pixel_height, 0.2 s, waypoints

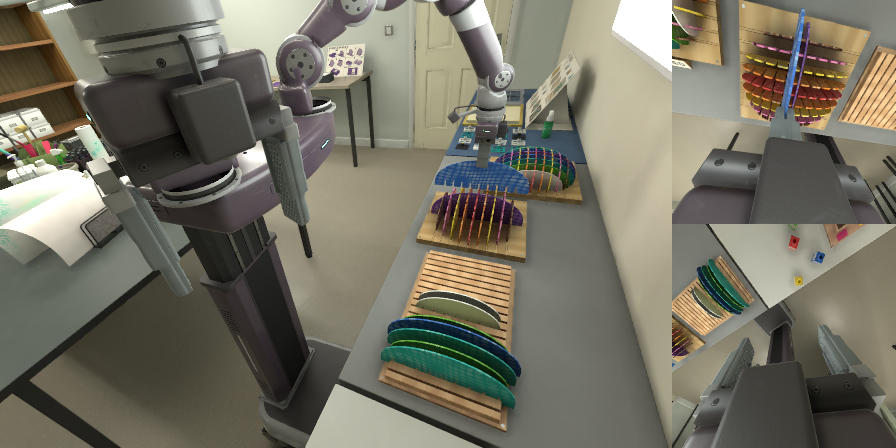R -94 137 191, 0 100 0, -75 0 -66, 94. L 362 414 810, 0 100 0, -45 0 -89, 2. Base. Camera 613, -8 58 81, 99 13 0

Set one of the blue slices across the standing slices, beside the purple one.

R239236477500500500500 L481165187500500500498 B500500500
